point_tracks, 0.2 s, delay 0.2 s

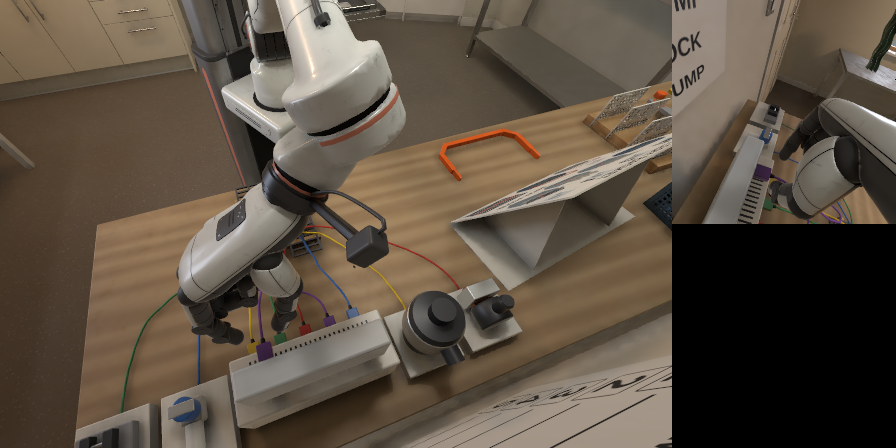R -101 133 391, 7 75 66, -97 19 -12, 18, tips 18 40 176, 22 96 178, 10 62 93, -14 59 84, -31 57 76. Base. Camera 604, 0 -57 -82
0: (228.6, 265.2, 0.312)
1: (271.1, 323.4, 0.393)
2: (241.1, 330.5, 0.388)
3: (0.018, 0.040, 0.176)
4: (0.022, 0.096, 0.178)
5: (0.010, 0.062, 0.093)
6: (-0.014, 0.059, 0.084)
7: (-0.031, 0.057, 0.076)
base: (0.000, 0.000, 0.000)

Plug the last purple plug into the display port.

0: (214.5, 198.2, 0.343)
1: (261.5, 263.9, 0.425)
2: (223.8, 271.8, 0.419)
3: (0.021, 0.030, 0.177)
4: (0.022, 0.103, 0.178)
5: (0.008, 0.062, 0.104)
6: (-0.014, 0.058, 0.093)
7: (-0.031, 0.056, 0.082)
